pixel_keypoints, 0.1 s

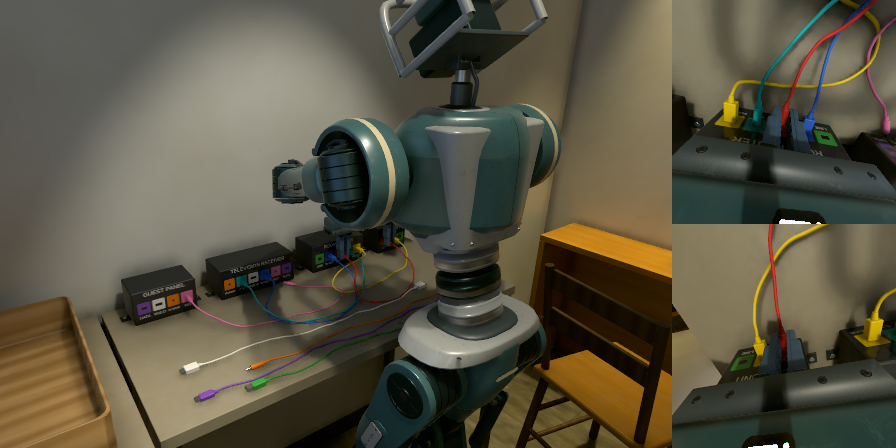R 169 55 1490, -1 94 34, -81 19 -55, 9. L 22 89 1392, -1 94 34, -81 19 -55, 9. Base. Camera 609, 1 -94 -34

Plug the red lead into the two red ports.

R551469505551522504547524508 L505485505501543508507541504 B500500500
